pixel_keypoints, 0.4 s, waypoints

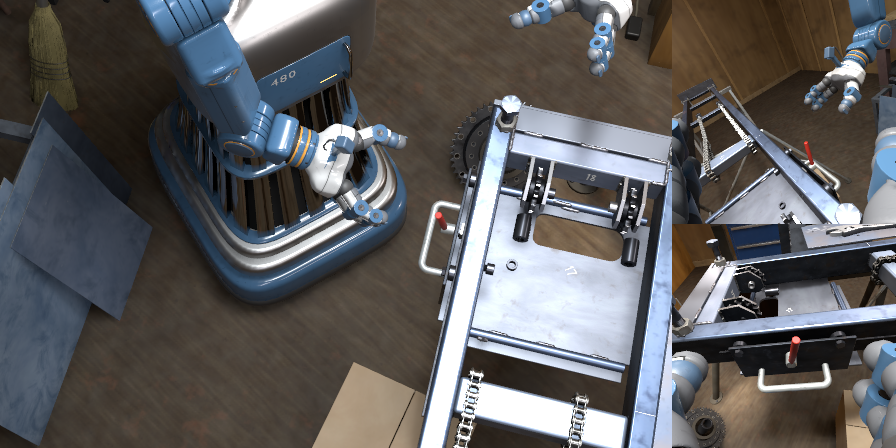R 69 -68 1584, 91 33 26, -28 94 -22, 99, tips 0 -62 116, 15 61 118, -15 60 118. L 320 -267 1519, -70 69 -20, -66 -49 57, 115, tips 0 72 116, 15 -71 117, -15 -71 117. Camera 2314, -1 -40 -92

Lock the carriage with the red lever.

done
